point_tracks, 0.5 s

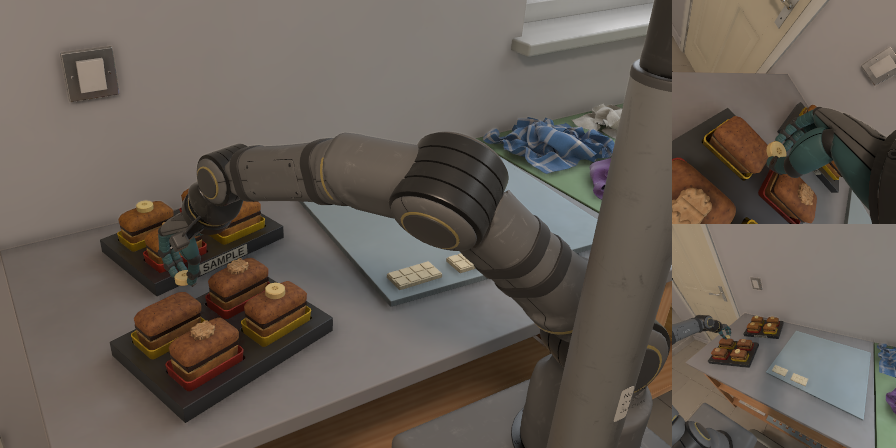R -214 70 1001, 0 86 51, -73 -35 58, 20, tips 13 24 104, 18 57 105, 3 56 105. Base. Camera 693, 1 -86 -51
0: (173.5, 198.2, 0.940)
1: (191.9, 278.5, 0.990)
2: (174.6, 267.5, 1.013)
3: (0.013, 0.024, 0.104)
4: (0.018, 0.057, 0.105)
5: (0.003, 0.056, 0.105)
base: (0.000, 0.000, 0.000)

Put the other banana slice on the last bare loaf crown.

0: (150.8, 218.1, 0.934)
1: (167.2, 295.7, 0.988)
2: (156.4, 288.5, 1.002)
3: (0.013, 0.026, 0.104)
4: (0.018, 0.055, 0.105)
5: (0.003, 0.056, 0.104)
